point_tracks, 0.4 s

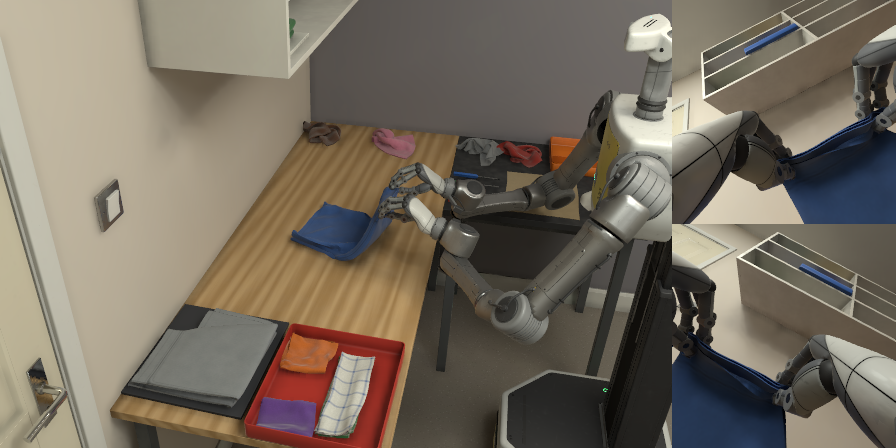R 178 -113 2058, -93 29 22, -36 -84 -41, 0, tips 17 39 134, 26 54 136, 7 56 138, -11 52 132. L 141 -35 1935, -84 10 54, 37 83 41, 0, tips 17 -42 135, 26 -56 136, 9 -59 137, -11 -51 132. Base. Camera 1195, 0 -85 -53
0: (432.1, 173.5, 2.031)
1: (394.9, 188.5, 2.062)
2: (392.8, 182.8, 2.054)
3: (0.017, 0.039, 0.134)
4: (0.026, 0.054, 0.136)
5: (0.007, 0.056, 0.138)
6: (-0.011, 0.052, 0.132)
10: (422.8, 205.7, 1.870)
11: (385.8, 213.6, 1.939)
12: (383.4, 207.6, 1.931)
13: (0.017, -0.042, 0.135)
14: (0.026, -0.056, 0.136)
15: (0.009, -0.059, 0.137)
16: (-0.011, -0.051, 0.132)
base: (0.000, 0.000, 0.000)

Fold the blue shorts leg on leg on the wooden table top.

0: (426.4, 165.2, 2.016)
1: (389.4, 181.1, 2.048)
2: (387.1, 175.4, 2.040)
3: (0.023, 0.083, 0.109)
4: (0.018, 0.027, 0.121)
5: (0.005, 0.039, 0.128)
10: (416.2, 196.8, 1.855)
11: (379.4, 205.6, 1.925)
12: (376.9, 199.6, 1.917)
13: (0.024, -0.086, 0.109)
14: (0.018, -0.029, 0.122)
15: (0.005, -0.040, 0.127)
16: (-0.011, -0.052, 0.132)
